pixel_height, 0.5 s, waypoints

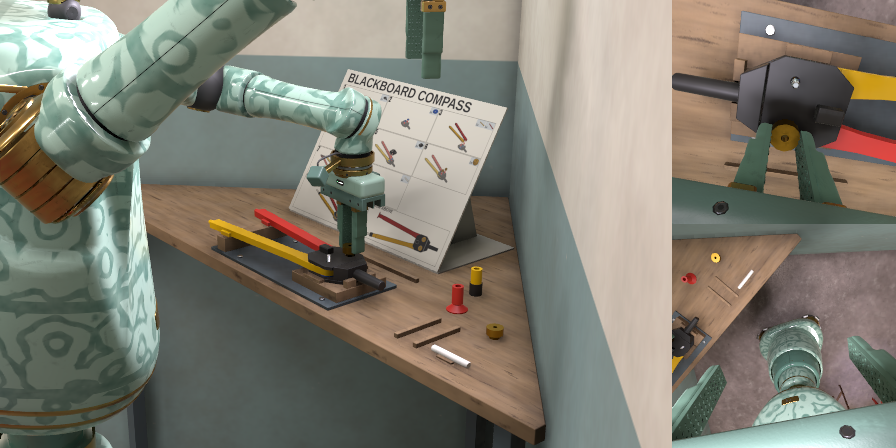R 100 218 1172, 0 100 0, 8 0 -100, 110. L 28 589 1548, 0 100 0, -59 0 81, 23. Base. Camera 662, 0 34 94, 100 0 0

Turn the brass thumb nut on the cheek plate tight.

R421057443500500500500 L351242073500496501515 B500500500
